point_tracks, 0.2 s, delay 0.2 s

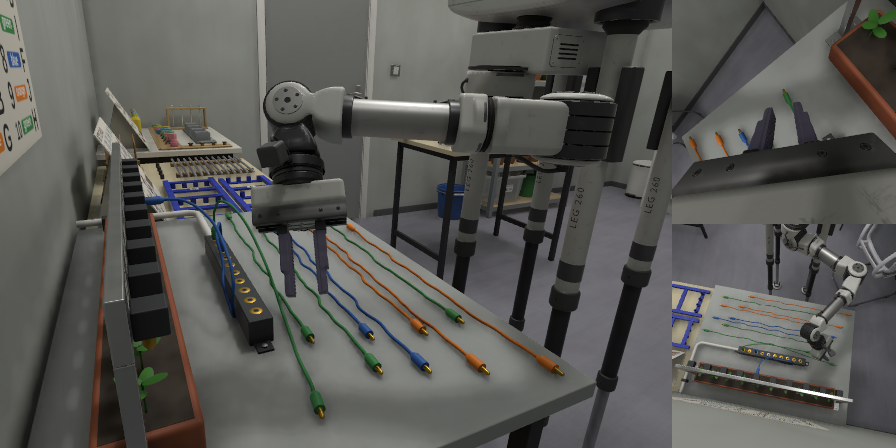R -35 71 505, 10 96 -25, -99 10 -1, 26. Base. Camera 370, 3 -94 -33
0: (297.5, 187.5, 0.535)
1: (325.2, 282.1, 0.505)
2: (285.8, 286.1, 0.504)
base: (0.000, 0.000, 0.000)

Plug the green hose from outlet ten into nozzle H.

0: (301.5, 244.5, 0.529)
1: (332.1, 342.4, 0.509)
2: (293.3, 348.0, 0.497)
